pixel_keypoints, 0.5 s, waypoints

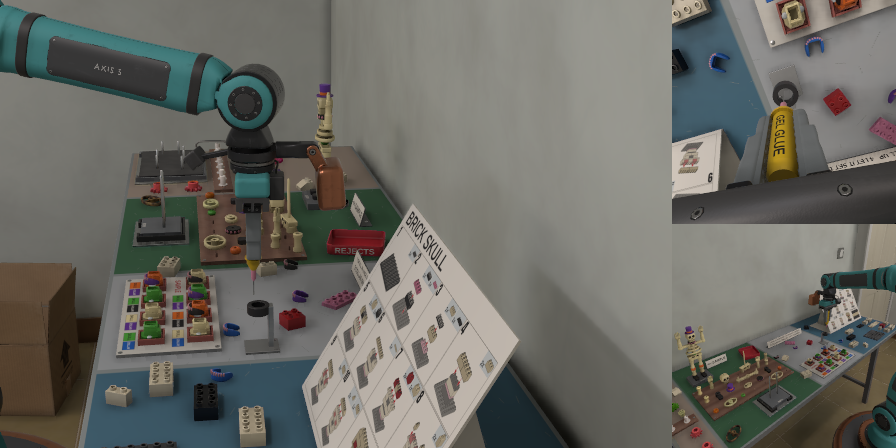R -120 35 1389, -1 95 32, -7 -32 95, 18. Base. Camera 641, 0 -95 -32

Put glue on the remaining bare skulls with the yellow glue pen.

R421435505422557506423546503 B500500500
